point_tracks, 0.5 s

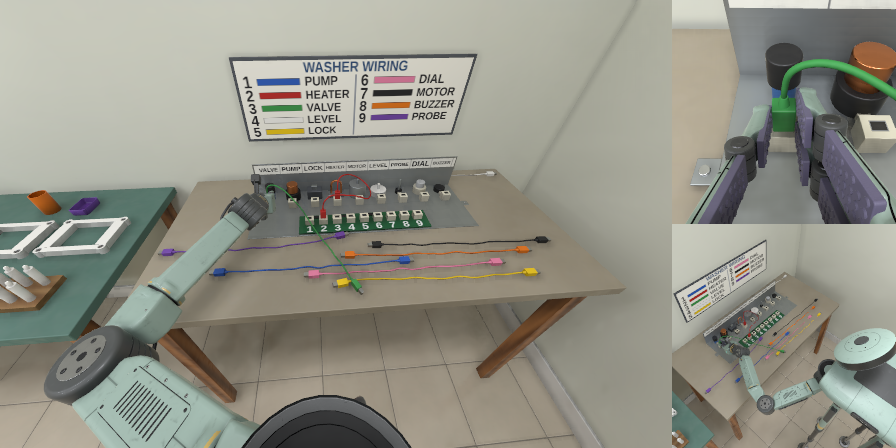R -232 -87 845, -8 -23 97, 100 -6 6, 17. Base. Head -5 42. Camera 554, 0 -75 -67
0: (258.5, 202.9, 0.729)
1: (260.7, 197.6, 0.844)
2: (271.8, 197.0, 0.846)
base: (0.000, 0.000, 0.000)
head: (-0.087, 0.732)

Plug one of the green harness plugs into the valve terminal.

0: (258.9, 202.3, 0.730)
1: (259.3, 197.8, 0.845)
2: (274.0, 197.0, 0.848)
head: (-0.089, 0.732)
